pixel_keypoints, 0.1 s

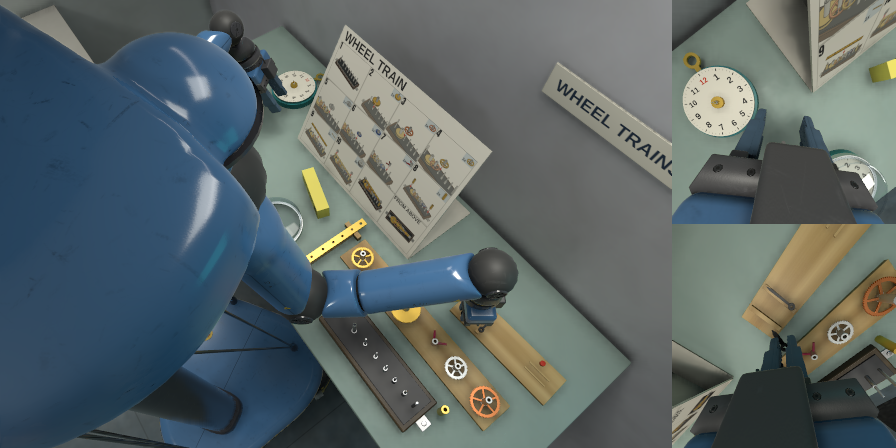R 266 177 893, 9 45 89, -2 89 -45, 11. L -153 -327 1164, 41 50 76, -20 87 -46, 50. Base. Camera 955, -1 -47 -88

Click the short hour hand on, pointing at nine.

R617574522607596517609610523 L416261500 B500500500
